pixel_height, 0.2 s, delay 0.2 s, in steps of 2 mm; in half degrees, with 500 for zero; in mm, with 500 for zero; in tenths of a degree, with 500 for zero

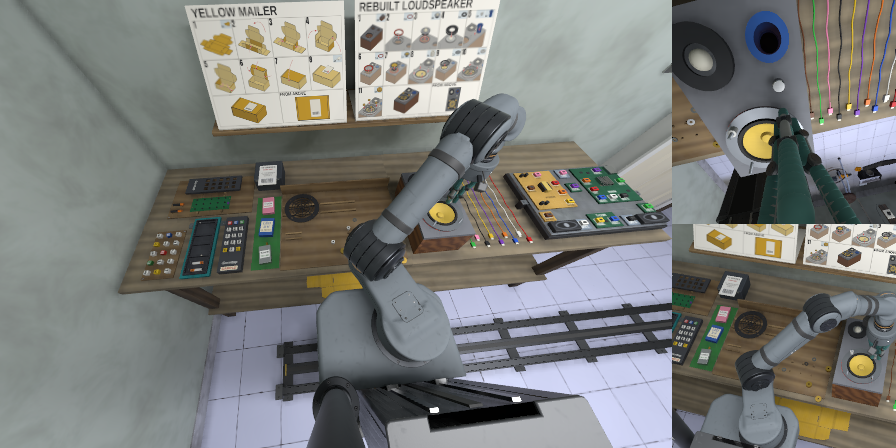R 416 639 503, 0 100 -1, 81 0 58, 12. Base. Camera 1613, 0 85 53, 100 0 0

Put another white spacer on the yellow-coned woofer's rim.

R450198487500500500511 B500500500
